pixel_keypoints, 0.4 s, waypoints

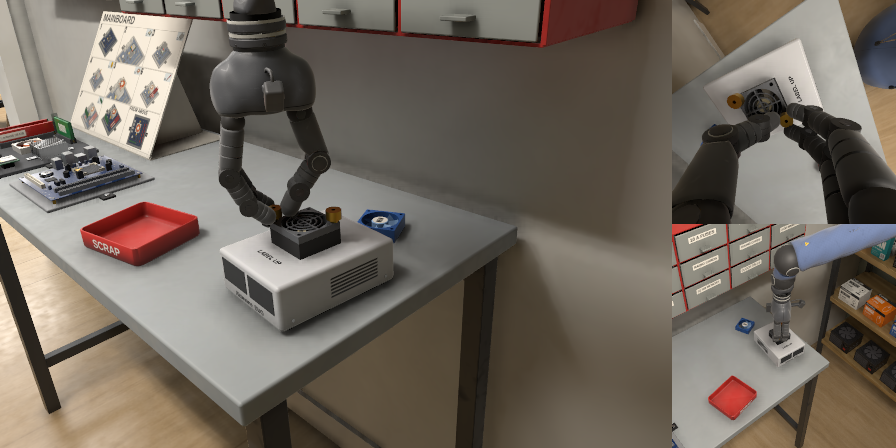R -71 -26 676, 5 90 44, -98 13 -15, 5, tips 0 -16 177, 15 12 178, -15 11 178. Base. Camera 1140, -5 -90 -43

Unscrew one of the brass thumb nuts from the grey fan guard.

R428314502444459511434469495t500506498i500495498m500496499 B500500500
